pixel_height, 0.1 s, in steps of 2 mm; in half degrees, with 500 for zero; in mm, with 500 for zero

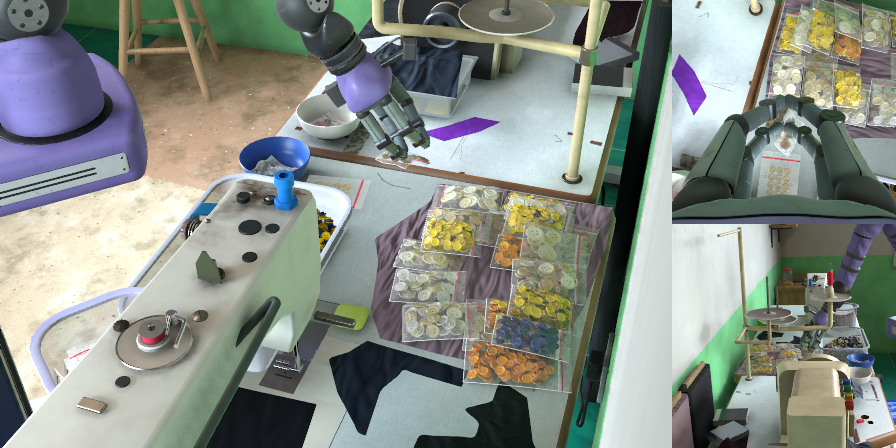R 74 673 1072, 54 84 -5, -9 0 -100, 0, tips 18 -5 148, 18 7 149, -18 7 148, -18 -9 148. Camera 1532, -3 60 80, 100 5 0

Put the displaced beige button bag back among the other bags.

R410140429500500500500t500509496i500488494m500490496r500512495
